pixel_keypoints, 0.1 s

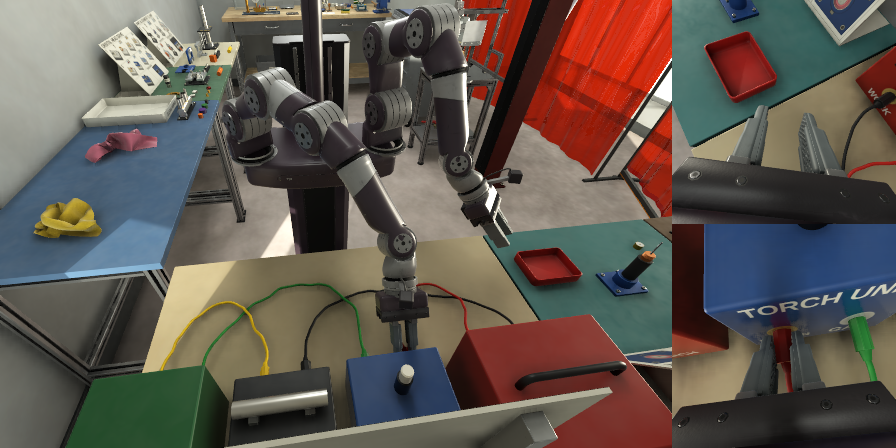R 139 258 632, 8 100 3, -99 9 -10, 19. L 403 30 758, 60 76 23, -51 59 -63, 36. Base. Camera 1538, 0 -73 -68

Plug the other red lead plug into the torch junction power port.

R563601500581686502554691499 L640459500 B500500500
